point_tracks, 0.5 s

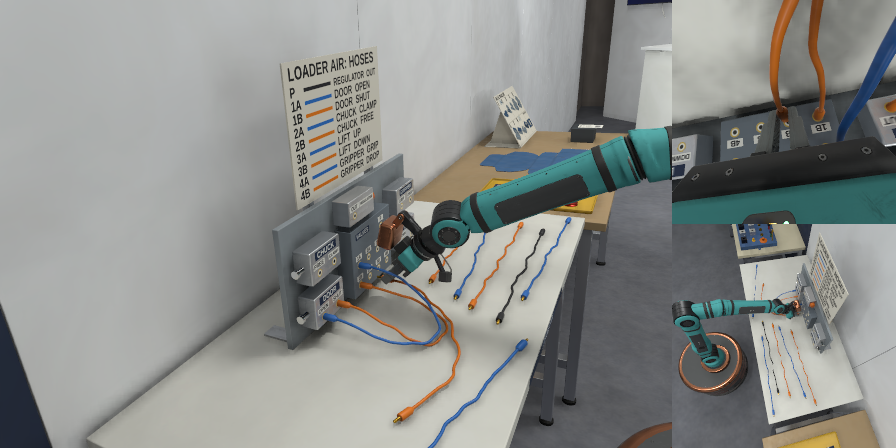R 130 129 1272, -55 58 61, -50 35 -79, 13. Camera 650, -8 -93 -36
0: (419.3, 248.9, 1.199)
1: (390.7, 272.7, 1.285)
2: (384.9, 278.6, 1.259)

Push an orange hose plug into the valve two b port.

0: (416.3, 248.6, 1.204)
1: (386.7, 273.4, 1.285)
2: (383.2, 276.9, 1.269)
